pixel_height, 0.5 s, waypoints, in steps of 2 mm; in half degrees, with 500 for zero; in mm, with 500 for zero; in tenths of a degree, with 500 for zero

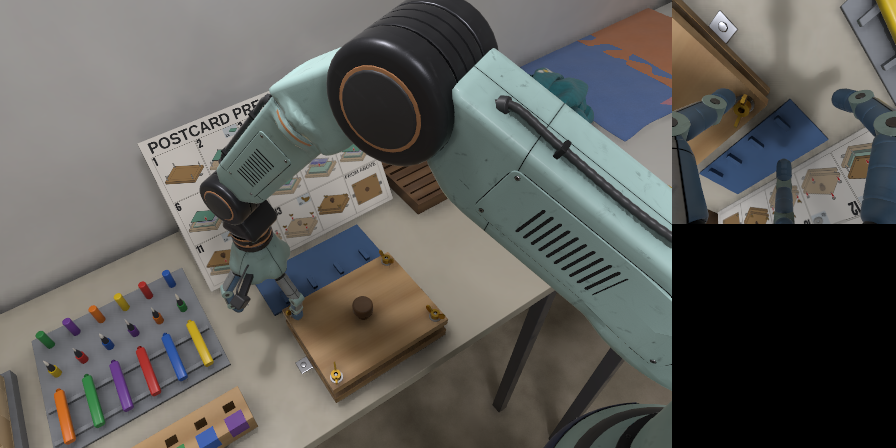R -167 706 476, 1 100 0, -75 1 66, 100, tips 0 -58 146, 50 29 147, -50 29 147. Base. Camera 1559, -6 75 66, 100 8 0

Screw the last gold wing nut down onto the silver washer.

R257284426500500500499t500501500i500499500m500500500 B500500500
